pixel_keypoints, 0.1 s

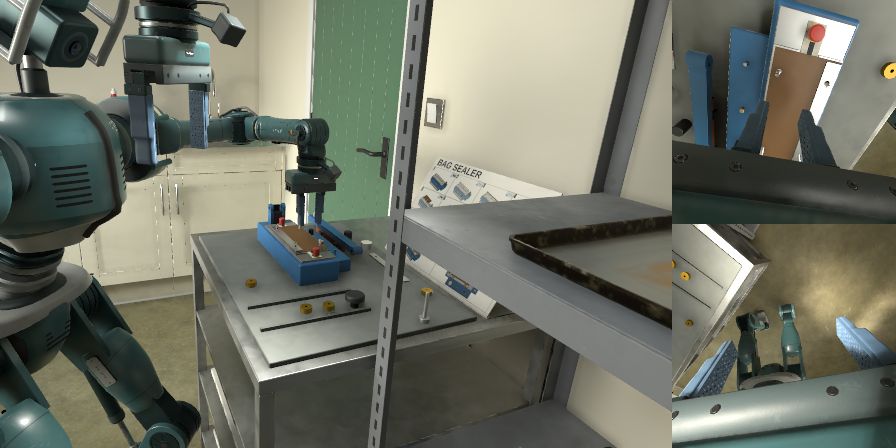R -196 -96 567, -5 95 31, -20 30 -93, 110. L -64 -11 1122, -5 94 32, -90 10 -42, 34. Base. Camera 481, 5 -95 -31

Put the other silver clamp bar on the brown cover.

R334224500 L495429507483502507503499506 B500500500
